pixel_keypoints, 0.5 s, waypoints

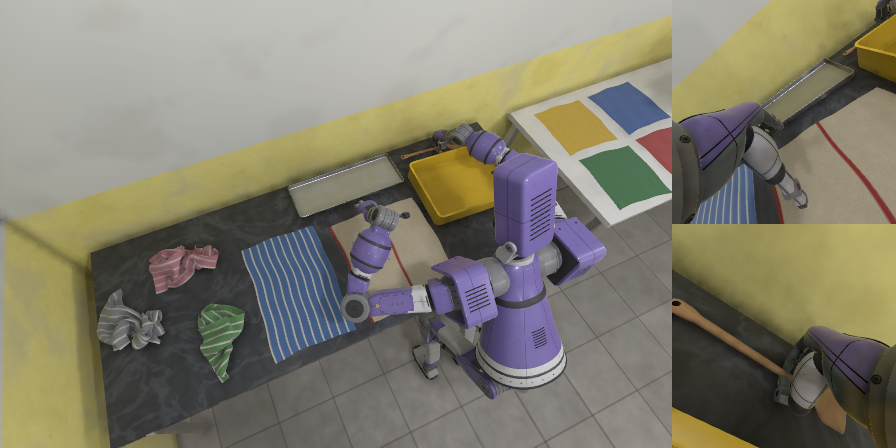R 464 -349 1697, 0 49 87, -33 -82 46, 0, tips 18 35 106, 19 56 108, 6 45 63, -11 42 56. L 126 -11 1346, 0 49 87, 37 81 -45, 96, tips 15 12 123, 21 -106 124, 4 -106 125, -12 -107 122. Base. Camera 1308, 0 -49 -87

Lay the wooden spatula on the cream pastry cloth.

R613334423606366429605364427t500505498i501494497m500500500r500500500 L536468500 B500500500
